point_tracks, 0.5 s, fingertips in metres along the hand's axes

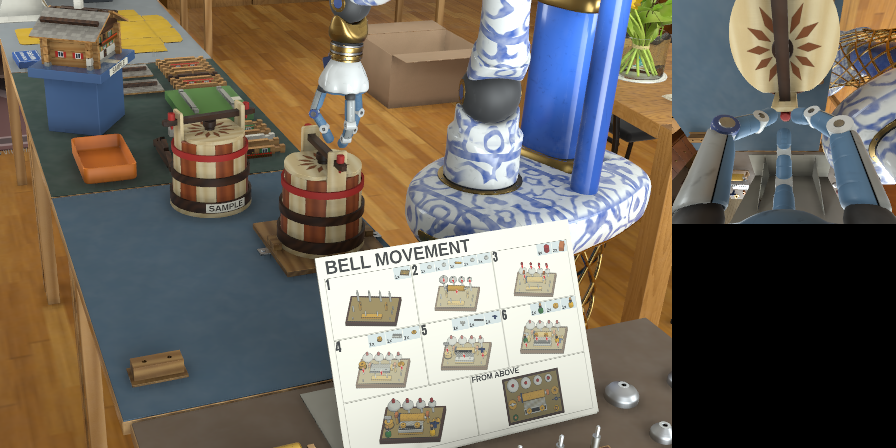R 6 -161 1766, -8 91 41, 98 15 -14, 19, tips 0 -17 146, 15 9 146, -15 9 146. Base. Camera 899, 4 -90 -44
0: (343.5, 73.1, 1.717)
1: (327.8, 134.8, 1.768)
2: (348.6, 137.6, 1.763)
3 thumb: (0.000, -0.017, 0.146)
4 index: (0.015, 0.009, 0.146)
5 middle: (-0.015, 0.009, 0.146)
base: (0.000, 0.000, 0.000)

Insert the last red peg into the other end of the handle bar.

0: (320.9, 50.2, 1.800)
1: (307.0, 109.5, 1.854)
2: (327.5, 111.9, 1.848)
3 thumb: (0.000, -0.018, 0.147)
4 index: (0.016, 0.009, 0.147)
5 middle: (-0.016, 0.009, 0.147)
